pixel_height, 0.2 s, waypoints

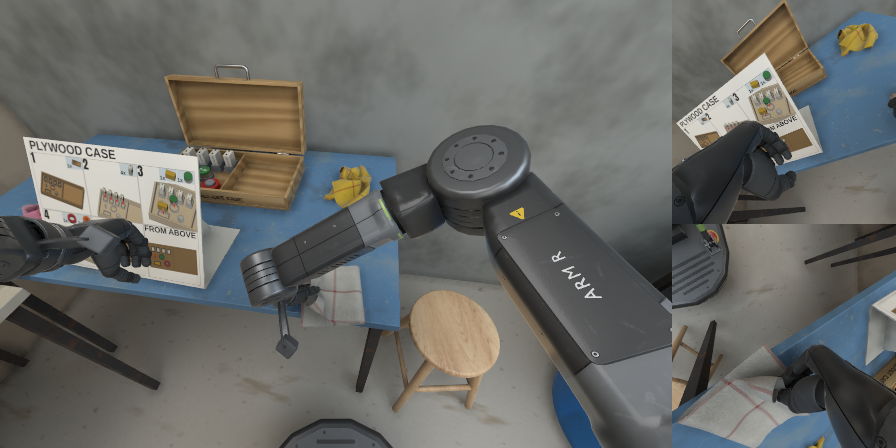R -51 538 302, 62 63 47, -74 67 9, 0, tips 13 40 125, 24 48 125, 3 50 125, -10 43 56, -22 42 51. L -339 384 259, 0 100 0, 9 0 -100, 17, tips 15 -31 124, 21 -63 125, 4 -63 125, -13 -63 122, -28 -65 109. Base. Head 0 42. Camera 560, 0 72 69, 100 0 0

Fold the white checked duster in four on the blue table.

R312291022500500500501t505525489i496488495m502490494r500500500l500500500 L136268177500500500501t500501501i500500500m500499501r500500500l500500500 B500500500 E500500
